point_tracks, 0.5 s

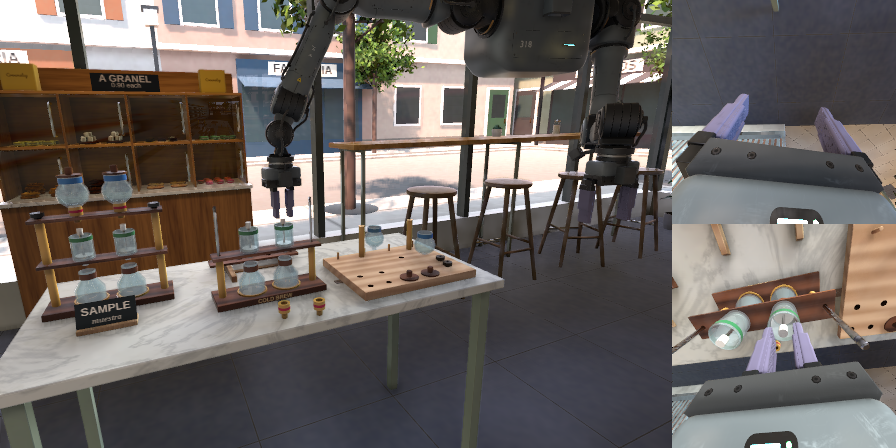R -143 -30 1064, 1 97 25, 90 -12 42, 26. L 606 -19 889, 2 97 25, 98 -7 20, 94. Base. Camera 1181, -2 -97 -25
0: (279.9, 167.2, 1.034)
1: (273.7, 212.7, 1.054)
2: (290.1, 210.9, 1.074)
10: (611.8, 161.1, 0.859)
11: (624.5, 213.0, 0.900)
12: (581.9, 216.3, 0.878)
base: (0.000, 0.000, 0.000)

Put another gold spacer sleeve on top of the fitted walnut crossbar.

0: (294.3, 133.6, 1.044)
1: (285.1, 178.7, 1.074)
2: (305.0, 177.5, 1.092)
10: (611.6, 161.1, 0.859)
11: (624.2, 213.0, 0.900)
12: (581.6, 216.3, 0.878)
